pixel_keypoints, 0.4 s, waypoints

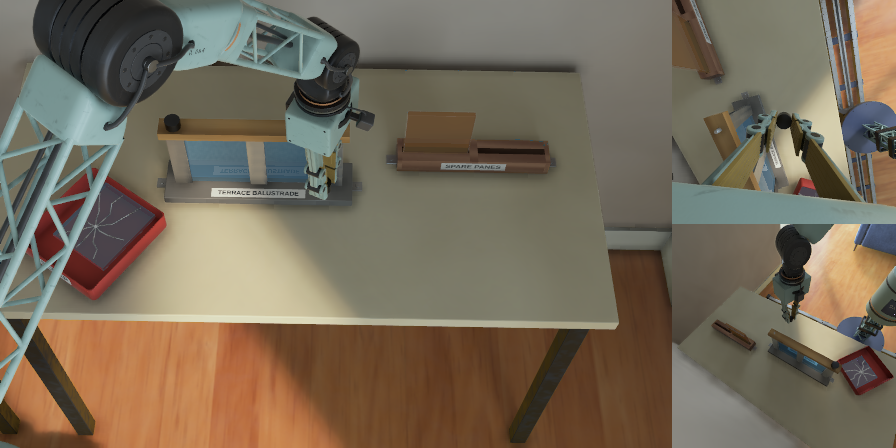R -23 -81 1704, -1 52 85, -42 77 -48, 28. Camera 1614, 1 -52 -85

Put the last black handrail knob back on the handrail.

R491313485489364485493389487
